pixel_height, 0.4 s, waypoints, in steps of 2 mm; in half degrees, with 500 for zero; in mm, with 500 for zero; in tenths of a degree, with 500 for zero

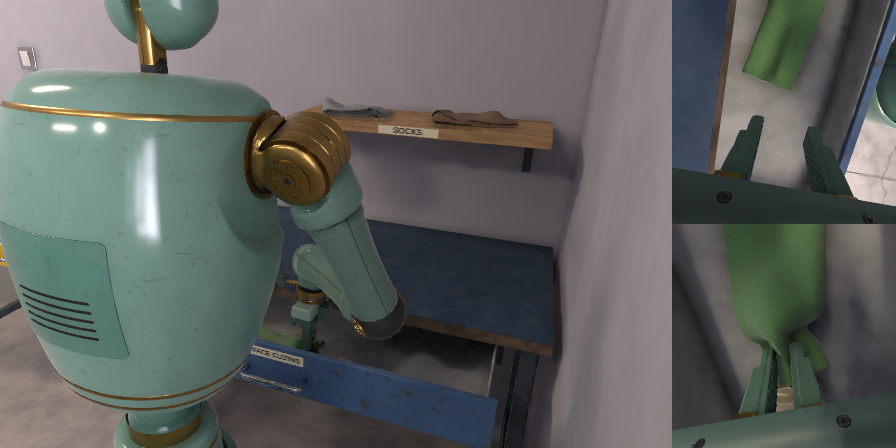R -51 693 1012, -5 100 2, 37 0 93, 13. L -259 563 1098, 14 99 -6, -38 -1 -93, 39. Base. Camera 1390, 1 36 93, 100 -2 0

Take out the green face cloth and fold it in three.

R287287416499500500497 L210248434485499462500
